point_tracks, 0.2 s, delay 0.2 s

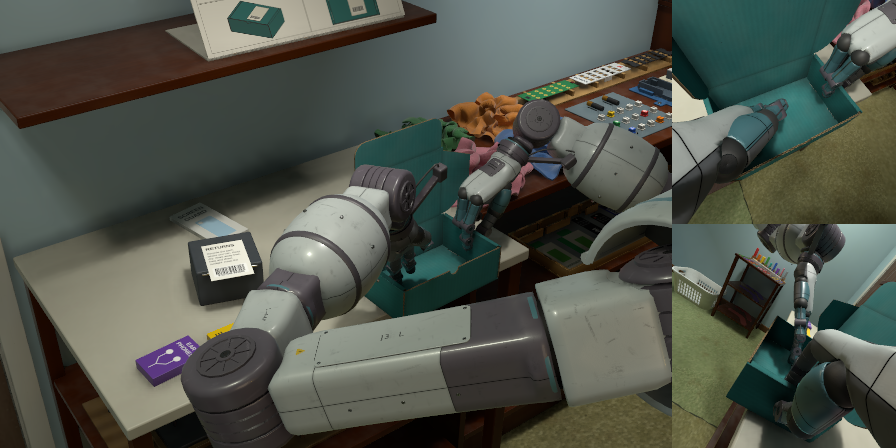R 260 30 1626, -18 90 39, -80 10 -60, 0, tips 23 49 151, 25 72 154, 9 56 78. L 181 111 1461, 61 77 21, 34 -2 -94, 35, tips 72 -128 92, 38 -177 120, 6 -189 126. Base. Camera 1732, -2 -85 -52
0: (487.3, 180.9, 1.579)
1: (475.1, 238.4, 1.632)
2: (467.8, 239.5, 1.620)
3: (0.023, 0.049, 0.151)
4: (0.025, 0.072, 0.154)
5: (0.009, 0.056, 0.078)
10: (399.4, 234.4, 1.437)
11: (448.4, 288.7, 1.436)
12: (433.7, 287.0, 1.487)
13: (0.072, -0.128, 0.092)
14: (0.038, -0.177, 0.120)
15: (0.006, -0.189, 0.126)
base: (0.000, 0.000, 0.000)

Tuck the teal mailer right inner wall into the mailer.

0: (485.1, 191.7, 1.592)
1: (473.6, 248.5, 1.644)
2: (466.3, 249.8, 1.632)
3: (0.023, 0.059, 0.148)
4: (0.027, 0.057, 0.149)
10: (397.3, 244.6, 1.452)
11: (448.3, 295.5, 1.444)
12: (438.4, 297.2, 1.482)
15: (-0.005, -0.164, 0.147)
